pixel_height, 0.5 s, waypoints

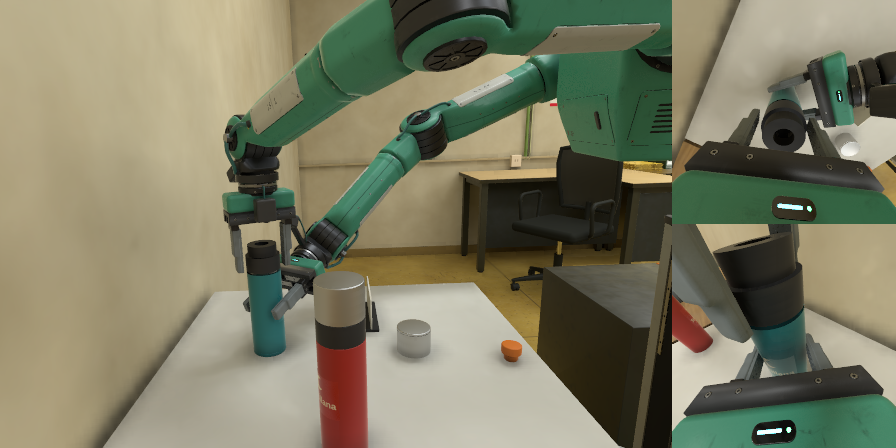R -137 305 675, -52 34 -79, -84 0 55, 57. L -133 222 681, -1 100 0, 90 1 43, 70. Camera 388, -1 23 97, 100 4 0

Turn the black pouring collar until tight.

R263306083500500500483 L262260166500414499474
